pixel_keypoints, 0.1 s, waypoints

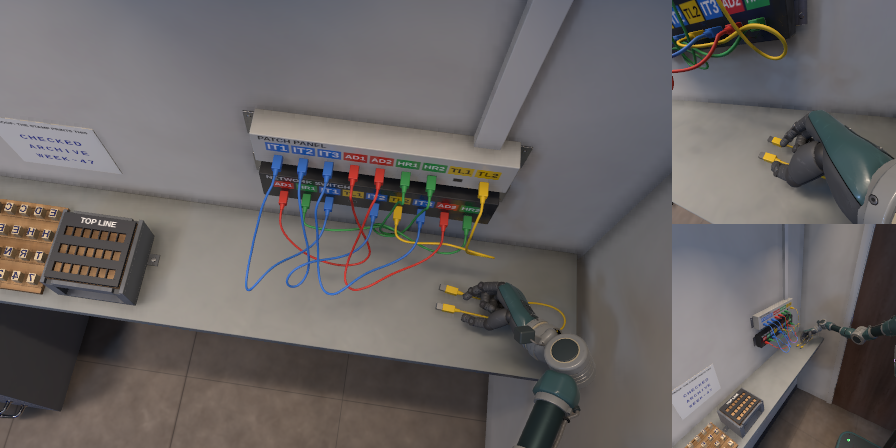R 250 156 1215, -70 17 69, 15 -91 38, 14, tips 15 26 124, 15 67 126, 6 43 74, -10 40 66, -21 39 60. Base. Camera 2076, 0 -38 -93

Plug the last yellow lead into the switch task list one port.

R672619519616634521618613519t500500500i500500500m500500499r500500500l499500500 B500501500
